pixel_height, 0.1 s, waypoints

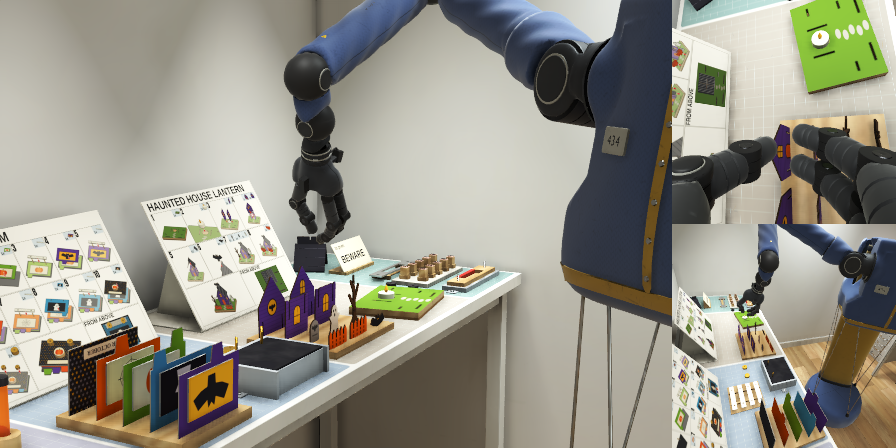R -38 353 2053, 1 88 48, 80 28 -53, 12, tips 0 -18 177, 15 17 178, -15 17 178. Base. Camera 551, 0 17 99, 100 0 0

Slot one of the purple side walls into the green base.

R317229196503501491500t500500500i500500499m500499499 B500500500
